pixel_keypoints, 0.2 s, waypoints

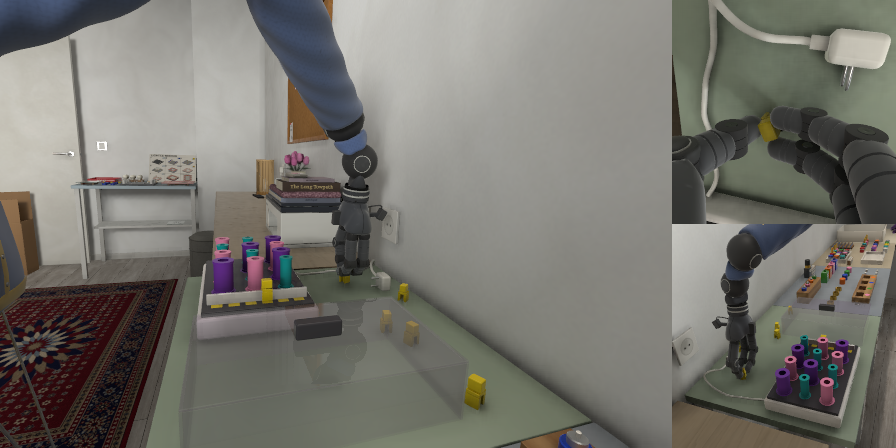R 26 114 849, -10 94 32, 35 33 -87, 5, tips 0 -31 176, 15 -2 167, -15 -4 167. Base. Camera 301, 4 -98 -18

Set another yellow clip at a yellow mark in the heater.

R514485490508554487510559494t500505499i500493496m500500501 B500500500
